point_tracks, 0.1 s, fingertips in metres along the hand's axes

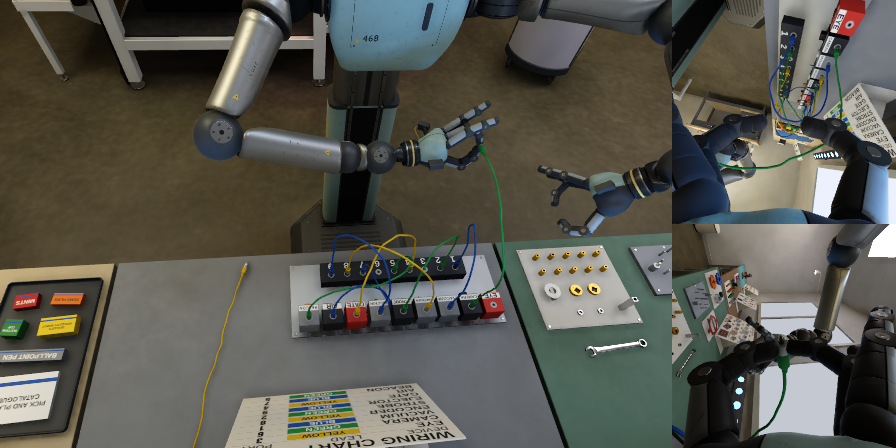R 331 -181 927, 99 -12 -3, -10 -64 -76, 6, tips 0 -14 128, 23 88 141, 0 9 130, -23 78 145. L 487 -23 910, -65 35 68, 8 92 -39, 31, tips 0 25 129, 23 -103 129, 0 -24 131, -23 -103 129. Base. Camera 1049, 5 -56 -83
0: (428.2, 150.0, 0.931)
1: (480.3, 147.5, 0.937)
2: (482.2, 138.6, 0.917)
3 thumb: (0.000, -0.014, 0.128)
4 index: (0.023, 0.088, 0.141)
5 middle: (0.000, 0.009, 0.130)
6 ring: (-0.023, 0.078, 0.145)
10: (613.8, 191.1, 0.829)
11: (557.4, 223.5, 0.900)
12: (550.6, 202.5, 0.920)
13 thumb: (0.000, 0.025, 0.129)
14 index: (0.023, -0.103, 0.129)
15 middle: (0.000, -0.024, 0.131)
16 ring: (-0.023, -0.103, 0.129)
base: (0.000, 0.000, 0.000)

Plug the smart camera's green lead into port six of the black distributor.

0: (429.5, 155.5, 0.959)
1: (480.6, 149.9, 0.959)
2: (481.2, 142.5, 0.946)
3 thumb: (0.000, 0.001, 0.118)
4 index: (0.023, 0.090, 0.140)
5 middle: (0.000, -0.016, 0.111)
6 ring: (-0.023, 0.077, 0.145)
10: (610.0, 174.7, 0.850)
11: (554.0, 204.6, 0.928)
12: (549.2, 184.2, 0.946)
14 index: (0.023, -0.103, 0.130)
16 ring: (-0.023, -0.102, 0.130)
base: (0.000, 0.000, 0.001)
